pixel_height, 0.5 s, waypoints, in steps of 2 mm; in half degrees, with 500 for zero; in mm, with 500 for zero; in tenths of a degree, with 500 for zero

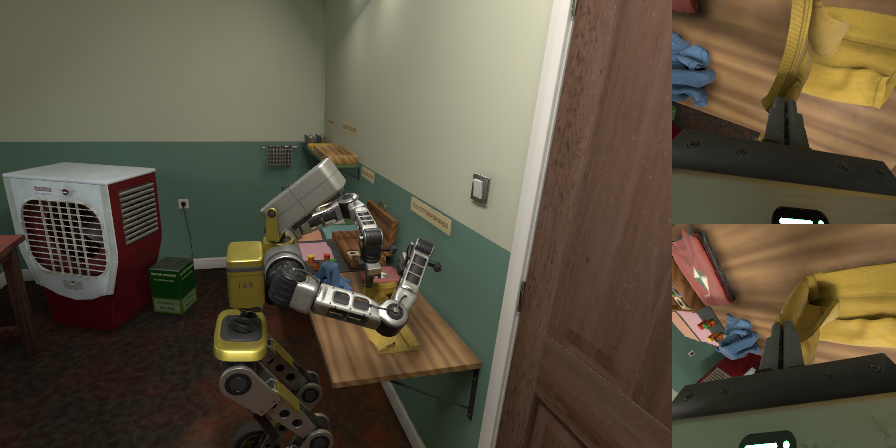R 253 655 1336, -20 85 48, 18 52 -84, 3. L 133 645 1315, 2 95 31, 19 30 -93, 2. Base. Camera 1570, 1 31 95, 100 -3 0

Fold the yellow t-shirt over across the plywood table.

R404295442501500500497 L371294448505500501502 B500500500
